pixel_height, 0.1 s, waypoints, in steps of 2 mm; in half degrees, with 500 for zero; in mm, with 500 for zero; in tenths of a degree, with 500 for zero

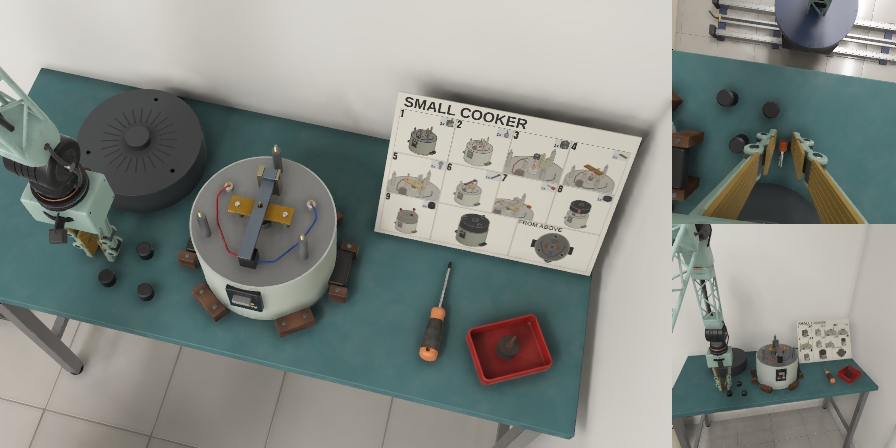R -446 1376 620, 0 100 0, -97 0 23, 30. Base. Camera 2141, 0 90 44, 100 0 0

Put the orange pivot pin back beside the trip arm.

R099246383500500500470
